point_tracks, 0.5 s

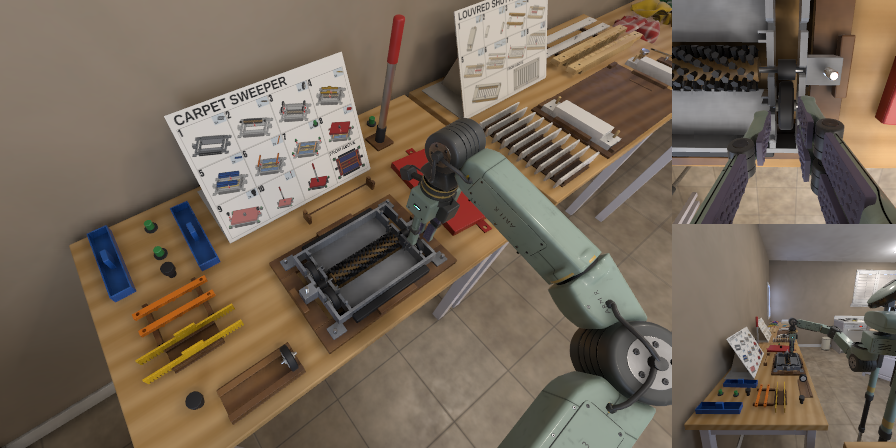R 178 20 740, -3 58 82, 81 -46 36, 22. Base. Camera 694, 2 -57 -82
0: (432.8, 196.4, 0.643)
1: (410.9, 236.9, 0.733)
2: (425.3, 227.7, 0.748)
base: (0.000, 0.000, 0.000)

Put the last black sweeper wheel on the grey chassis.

0: (406.7, 233.6, 0.562)
1: (385.8, 274.0, 0.653)
2: (402.5, 262.8, 0.668)
